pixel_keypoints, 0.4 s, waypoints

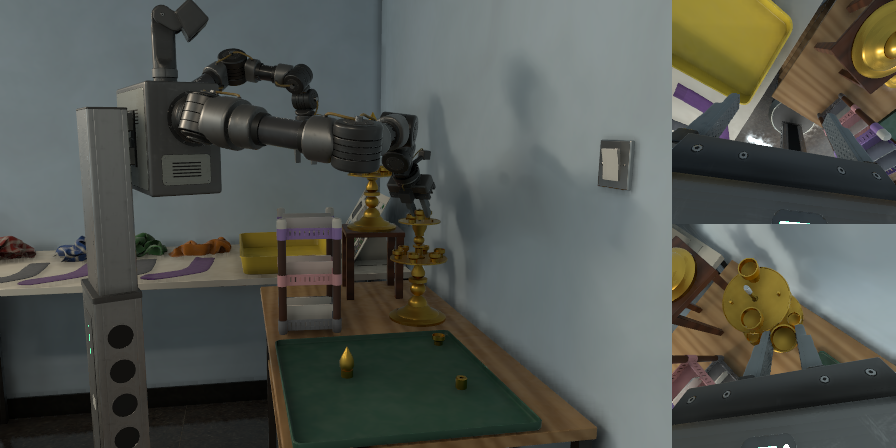R 227 -33 1546, 35 67 66, 84 8 -53, 30. L -106 -223 2016, 0 99 16, 51 14 -85, 110. Base. Camera 545, 0 -99 -16

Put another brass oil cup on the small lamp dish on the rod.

R563421556569466550575467562 L469352500478405500460402500 B500500500
